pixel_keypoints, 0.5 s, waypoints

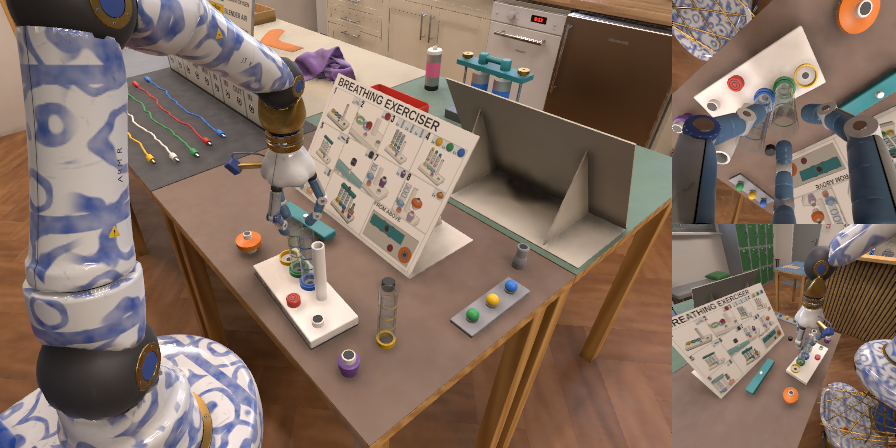R -77 -9 840, 3 79 61, 46 -55 70, 40, tips 0 -28 147, 24 13 147, -24 14 147. Base. Camera 658, -3 -79 -61

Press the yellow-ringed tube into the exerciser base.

R478398419471510421491476432t500496500i503503500m497503500
